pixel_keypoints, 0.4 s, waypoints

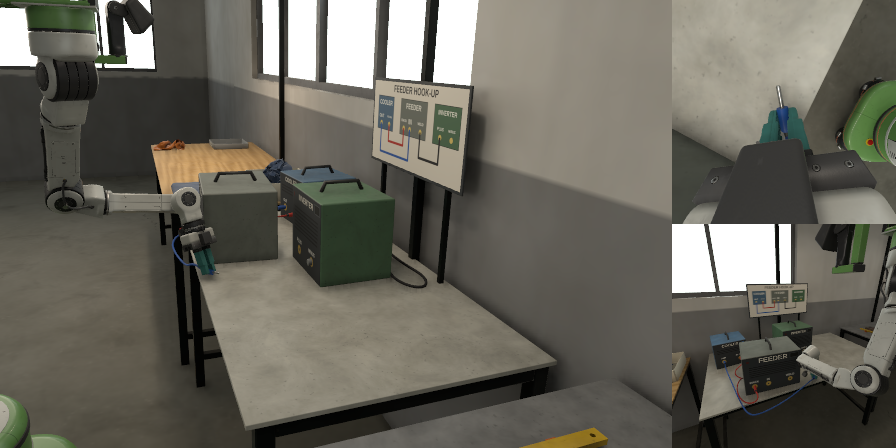R -395 141 1639, 30 95 5, -58 22 -79, 14. Base. Camera 655, 3 -96 -29

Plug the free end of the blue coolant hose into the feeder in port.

R358495491374548491370552497 B500500500
